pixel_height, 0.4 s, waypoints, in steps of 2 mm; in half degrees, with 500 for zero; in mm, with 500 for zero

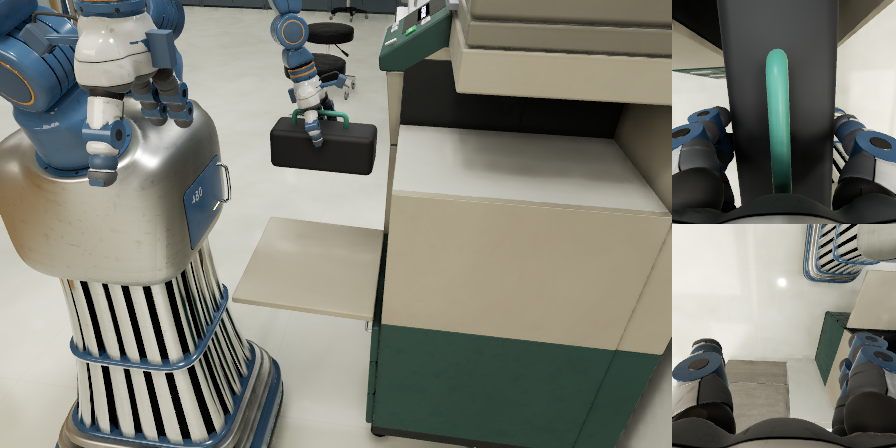R -195 203 476, 0 100 0, 15 0 99, 115, tips 0 -72 116, 15 70 117, -15 70 117. L -29 446 1100, 30 95 -5, -15 0 -99, 95, tips 0 59 117, 16 -59 118, -15 -59 117. Camera 1330, 1 54 84, 100 -1 0

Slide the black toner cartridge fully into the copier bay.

R156219513500500500500 L320164393500500500486t500483501i501515501m501516501
